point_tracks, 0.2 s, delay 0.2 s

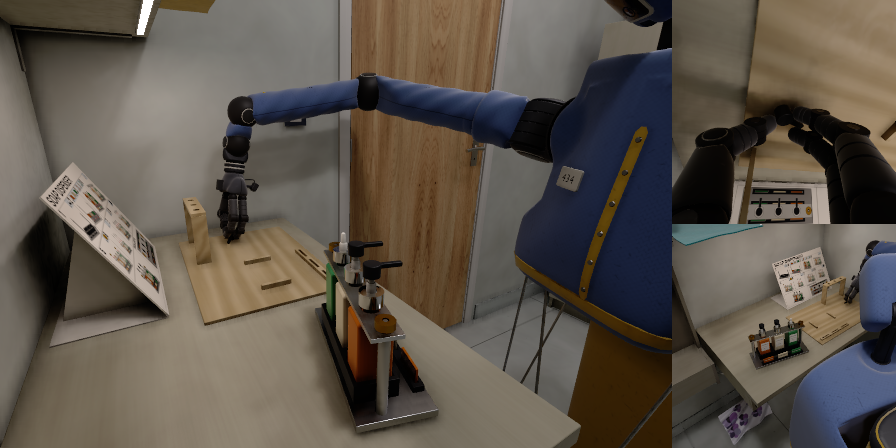R -325 22 1097, -11 99 9, 65 14 -75, 17, tips 0 -21 176, 15 21 178, -15 17 177. Base. Camera 401, 0 -95 -31
0: (231.6, 190.8, 1.086)
1: (225.9, 229.2, 1.111)
2: (231.0, 231.0, 1.083)
3: (0.000, -0.021, 0.176)
4: (0.015, 0.021, 0.178)
5: (-0.015, 0.017, 0.177)
base: (0.000, 0.000, 0.000)

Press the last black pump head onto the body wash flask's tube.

0: (231.4, 189.7, 1.086)
1: (225.0, 227.9, 1.114)
2: (231.5, 230.2, 1.079)
3: (0.000, -0.027, 0.176)
4: (0.015, 0.026, 0.178)
5: (-0.015, 0.022, 0.177)
base: (0.000, 0.000, 0.001)
